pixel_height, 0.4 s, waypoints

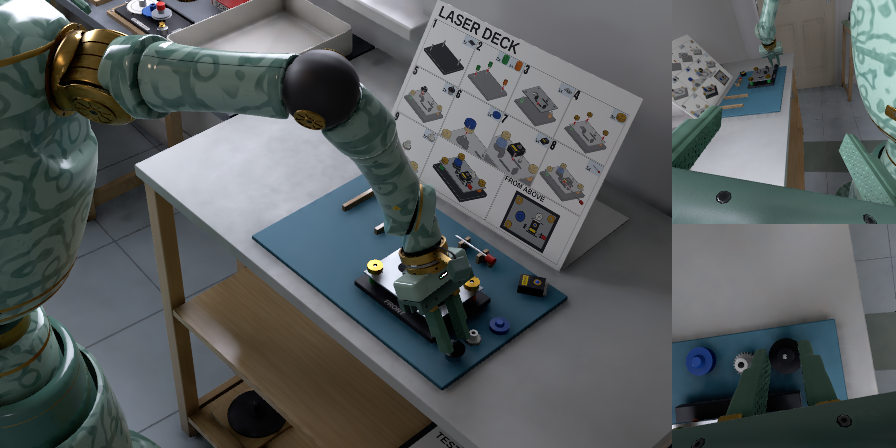R 167 1150 1080, 33 89 -33, -70 -1 -71, 27. L -468 939 1586, 72 22 -66, -68 39 -62, 110. Base. Camera 1195, 0 65 76, 100 0 0

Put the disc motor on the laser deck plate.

R453338043501500500473
